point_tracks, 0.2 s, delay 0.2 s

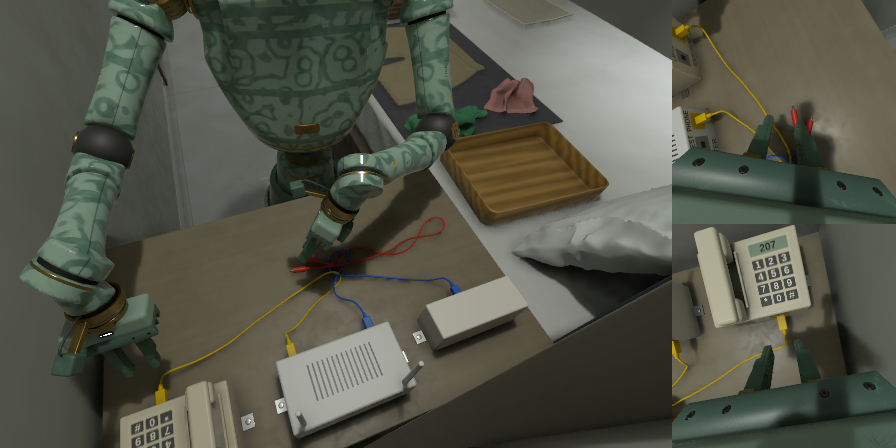R -314 224 551, 9 80 59, -94 27 -22, 30. L -61 56 708, -50 66 57, 21 -55 81, 31. Base. Camera 702, 2 -58 -82
0: (103.7, 314.2, 0.480)
1: (156.5, 356.8, 0.556)
2: (123.8, 367.7, 0.545)
10: (334.1, 211.0, 0.640)
11: (308.8, 242.9, 0.729)
12: (302.0, 257.8, 0.688)
base: (0.000, 0.000, 0.000)

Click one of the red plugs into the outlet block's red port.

0: (103.3, 314.0, 0.480)
1: (156.2, 356.5, 0.556)
2: (123.6, 367.5, 0.546)
10: (314.8, 221.8, 0.646)
11: (299.9, 246.1, 0.749)
12: (300.7, 266.0, 0.719)
